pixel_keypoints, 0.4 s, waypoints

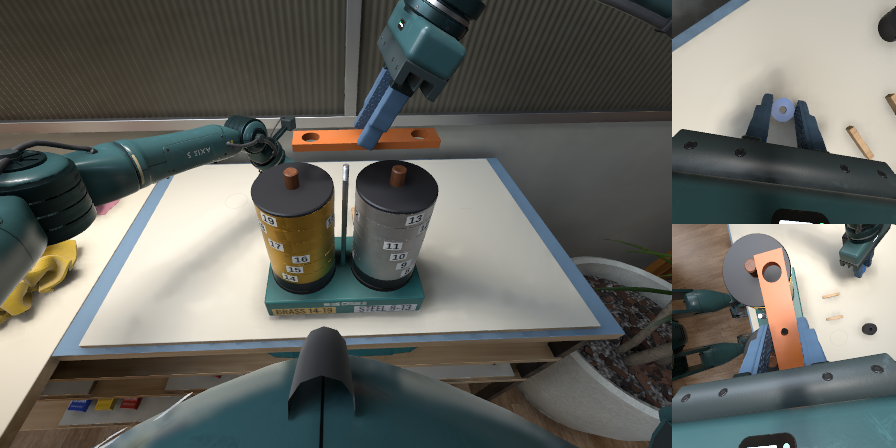R 38 -116 348, -43 62 65, -4 -73 68, 32. L -88 -94 703, 37 33 87, 69 52 -50, 27. Base. Head -2 47. Camera 480, 0 -68 -73

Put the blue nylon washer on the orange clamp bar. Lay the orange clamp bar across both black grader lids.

R577213445515390466514361453 L436403500469447502459436497 B499500500 E500500
